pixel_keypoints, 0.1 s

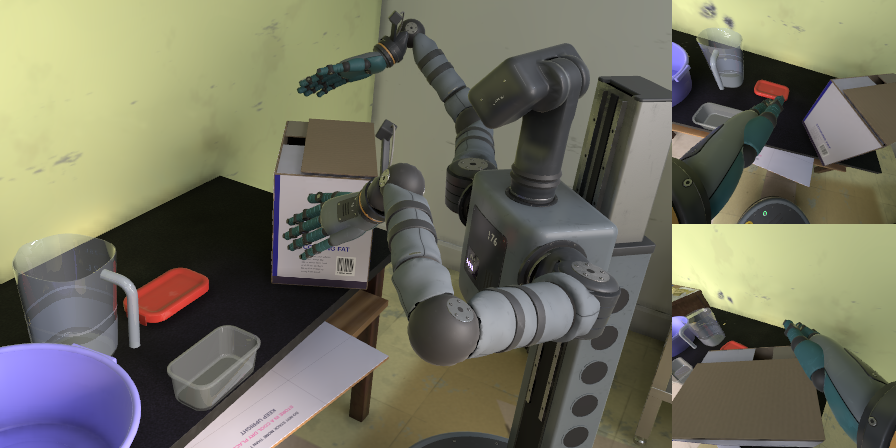R 16 -263 1559, -25 94 -23, -95 -19 24, 31, tips 56 104 74, 27 145 95, 5 153 102, -18 145 97, -40 123 85. L 26 5 1212, 18 32 93, 98 -10 -16, 31, tips 55 -104 74, 27 -145 95, 5 -154 102, -18 -145 97, -40 -123 85. Camera 812, 6 -88 -46

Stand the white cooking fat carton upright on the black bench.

R521255523514323515496319516i500500500m500499500r500500500l500501499 L508479519537500518512503520t500500500i500500500m500501499l500500500
